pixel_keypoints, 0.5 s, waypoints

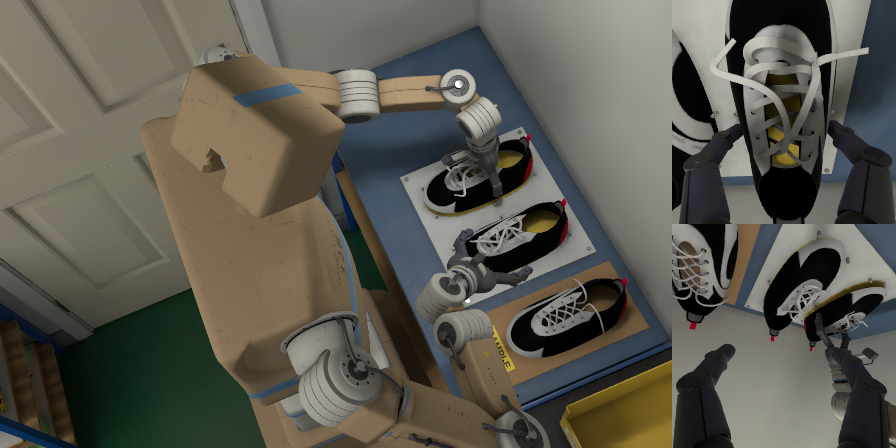R 305 54 1557, 56 -31 77, -77 -53 35, 115, tips 0 -66 146, 0 65 147. L 327 -114 1792, 22 37 90, -36 -83 43, 94, tips 0 57 146, 0 -54 147. Base. Camera 1660, -12 -41 -90

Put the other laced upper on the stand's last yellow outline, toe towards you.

R632574500688569501630514499t500499500i500501500 L644389507638398505657453509t500484501i500522499 B500500500
